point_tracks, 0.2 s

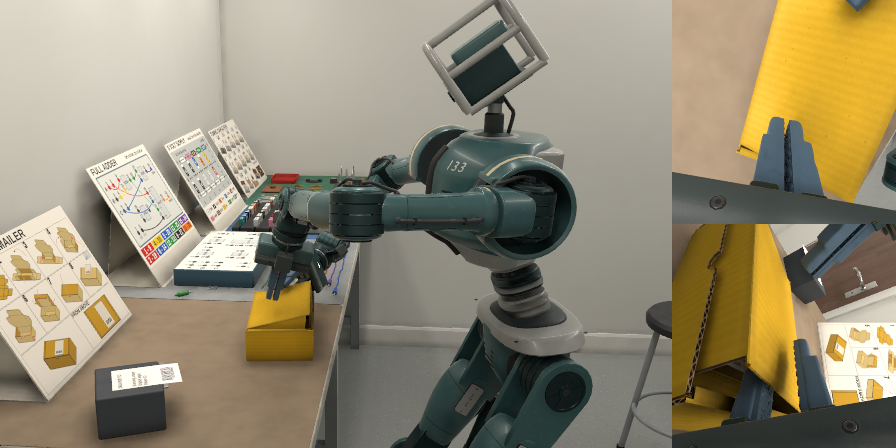R -109 146 1670, -46 45 -77, -33 -89 -32, 18. L -129 142 1542, -26 87 42, 96 22 16, 3. Base. Camera 656, 0 -97 -25
0: (312.1, 262.1, 1.761)
1: (289.0, 295.7, 1.676)
2: (283.0, 280.9, 1.664)
10: (286.0, 242.0, 1.492)
11: (277.7, 293.0, 1.544)
12: (266.9, 290.8, 1.541)
base: (0.000, 0.000, 0.000)

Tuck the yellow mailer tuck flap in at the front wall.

0: (312.1, 262.6, 1.763)
1: (289.0, 296.2, 1.677)
2: (282.9, 281.5, 1.665)
10: (269.1, 246.8, 1.530)
11: (262.9, 296.5, 1.583)
12: (250.7, 293.8, 1.580)
